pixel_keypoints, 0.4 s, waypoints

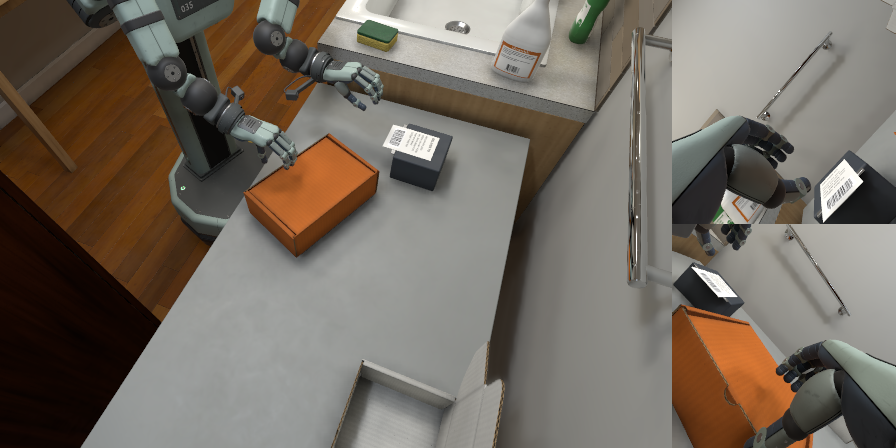R -113 -139 866, 40 63 67, 82 9 -57, 64, tips 7 -11 102, 18 65 105, 3 66 105, -10 63 102. L 71 -268 901, 66 66 34, -57 15 81, 31, tips 12 -18 104, 18 -61 105, 3 -61 105, -10 -61 102. Base. Camera 773, 0 -54 -84

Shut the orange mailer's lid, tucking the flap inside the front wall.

R428339546446404539478391540t500500500i501500501m500500500r500500500 L495253500523325503540310497t500500500i500500500m500500500r500500500 B500500500
